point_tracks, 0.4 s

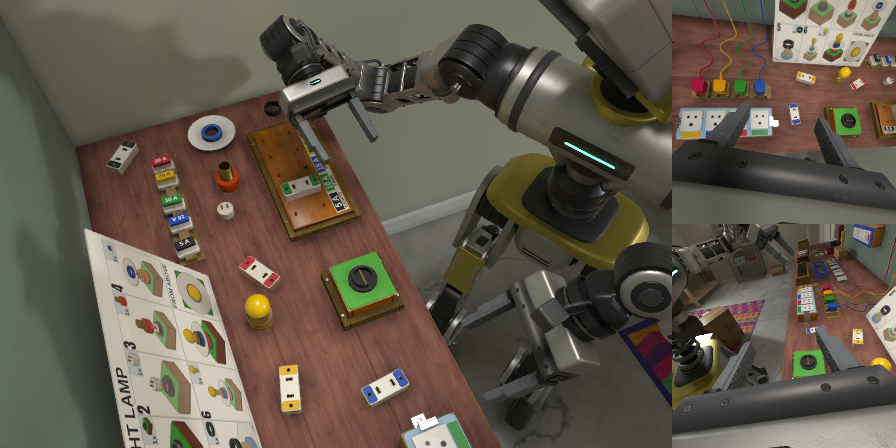R 17 -124 901, 50 85 -19, -85 44 -28, 79. L 180 161 699, -65 50 57, -16 -82 54, 83. Base. Camera 966, 0 -55 -83
0: (308.7, 82.5, 0.924)
1: (372.6, 131.4, 0.915)
2: (318.9, 156.7, 0.887)
10: (570.6, 315.1, 0.631)
11: (471.0, 317.1, 0.727)
12: (496.9, 398.1, 0.671)
base: (0.000, 0.000, 0.000)

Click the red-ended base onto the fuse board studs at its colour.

0: (266.9, 126.7, 0.953)
1: (328.9, 172.8, 0.964)
2: (287.1, 199.6, 0.934)
10: (570.5, 315.3, 0.631)
11: (470.9, 317.2, 0.727)
12: (496.9, 398.2, 0.671)
